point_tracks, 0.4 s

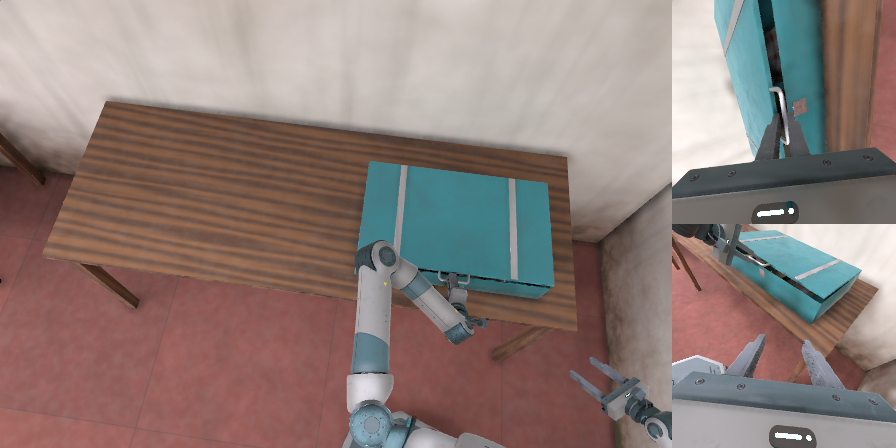R 756 440 1550, -40 -36 84, 87 -45 22, 69. L 396 190 1739, 12 -49 86, -9 86 50, 14. Base. Camera 2601, 1 -42 -91
0: (617.4, 392.7, 1.448)
1: (572.0, 375.1, 1.540)
2: (594.2, 360.1, 1.559)
10: (453.8, 300.2, 1.635)
11: (450.0, 282.4, 1.747)
12: (452.0, 274.5, 1.731)
base: (0.000, 0.000, 0.000)

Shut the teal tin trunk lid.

0: (617.3, 392.7, 1.448)
1: (572.0, 375.1, 1.540)
2: (594.2, 360.1, 1.559)
10: (452.5, 302.5, 1.649)
11: (448.8, 284.3, 1.761)
12: (450.8, 276.7, 1.744)
